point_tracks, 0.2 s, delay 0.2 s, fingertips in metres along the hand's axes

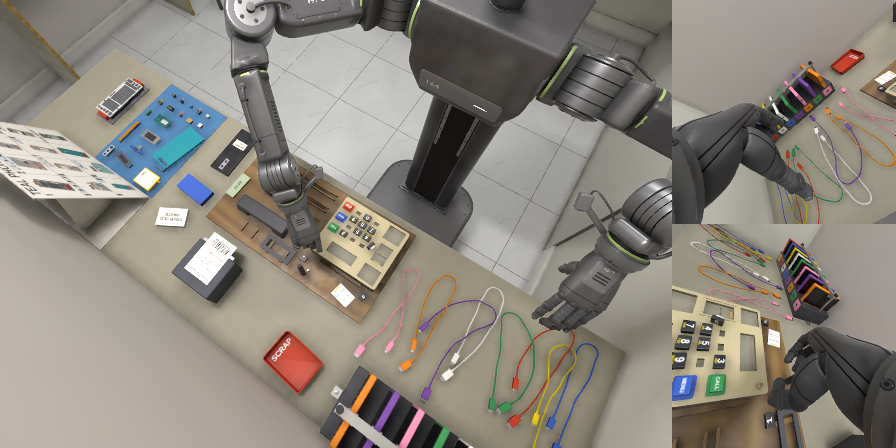R -51 32 852, 11 32 94, 34 88 -34, 14, tips 14 21 90, 14 58 92, 5 37 62, -9 33 56, -18 32 50. L 365 116 596, 3 36 93, 58 -77 27, 81, tips 13 10 103, 18 -89 104, 3 -90 105, -11 -90 102, -24 -88 86. Base. Camera 1738, -3 -36 -93
0: (304.3, 220.2, 0.739)
1: (311.8, 230.2, 0.857)
2: (316.2, 242.7, 0.846)
3 thumb: (0.014, 0.021, 0.090)
4 index: (0.014, 0.058, 0.092)
5 middle: (0.005, 0.037, 0.062)
6 ring: (-0.009, 0.033, 0.056)
7 little: (-0.018, 0.032, 0.050)
10: (598.2, 276.2, 0.484)
11: (562.9, 267.6, 0.609)
12: (538.3, 316.5, 0.582)
13 thumb: (0.013, 0.010, 0.103)
14 index: (0.018, -0.089, 0.104)
15 middle: (0.003, -0.090, 0.105)
16 ring: (-0.011, -0.090, 0.102)
17 little: (-0.024, -0.088, 0.086)
base: (0.000, 0.000, 0.000)

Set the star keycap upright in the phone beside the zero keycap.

0: (280.9, 226.2, 0.750)
1: (300.5, 239.8, 0.862)
2: (295.0, 252.4, 0.851)
3 thumb: (0.015, 0.020, 0.090)
4 index: (0.014, 0.059, 0.091)
6 ring: (-0.009, 0.034, 0.055)
7 little: (-0.017, 0.032, 0.049)
10: (598.4, 276.3, 0.484)
11: (563.0, 267.7, 0.610)
12: (538.4, 316.5, 0.582)
